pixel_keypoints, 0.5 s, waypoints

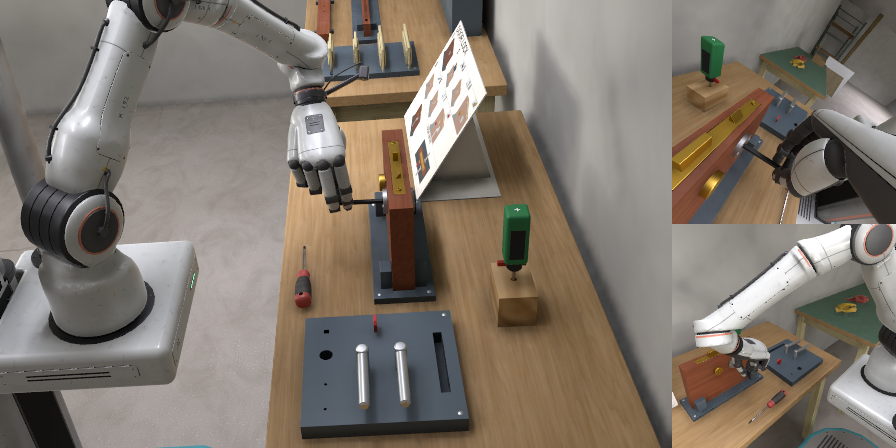R 9 -48 1561, 19 82 55, 4 55 -83, 2, tips 21 54 176, 33 78 177, 8 76 178, -15 61 79, -31 59 72. Base. Camera 1021, -8 -82 -57

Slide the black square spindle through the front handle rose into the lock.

R498384500509460498510466502t501525491i498489495m500485492r500500500l501500500 B500500500
